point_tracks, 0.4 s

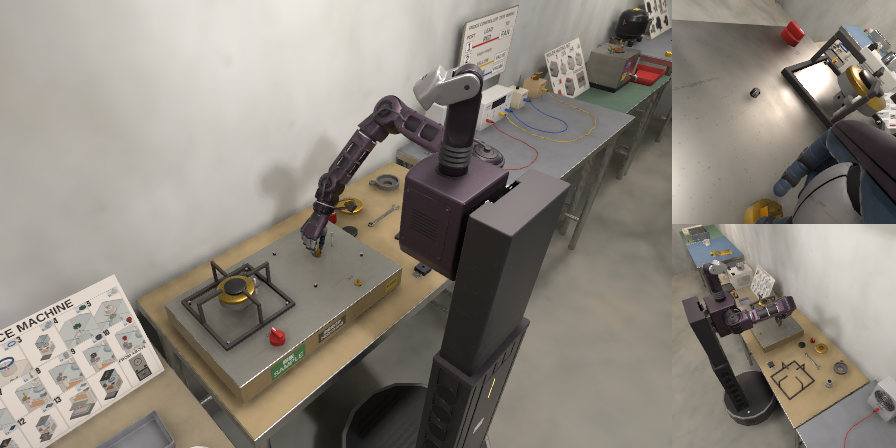R -57 78 1406, -1 80 61, -55 50 -67, 10, tips 13 23 105, 13 54 106, 6 37 61, -8 34 55, -18 33 49. Base. Camera 1030, 0 -79 -61
0: (315.4, 216.8, 1.334)
1: (319.0, 246.2, 1.416)
2: (313.2, 251.6, 1.396)
3: (0.013, 0.023, 0.105)
4: (0.013, 0.054, 0.106)
5: (0.006, 0.037, 0.061)
6: (-0.008, 0.034, 0.055)
7: (-0.018, 0.033, 0.049)
base: (0.000, 0.000, 0.000)

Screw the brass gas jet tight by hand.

0: (315.8, 216.8, 1.337)
1: (316.9, 246.6, 1.418)
2: (316.9, 250.9, 1.402)
3: (0.014, 0.036, 0.102)
4: (0.015, 0.041, 0.103)
5: (0.005, 0.037, 0.060)
6: (-0.008, 0.034, 0.054)
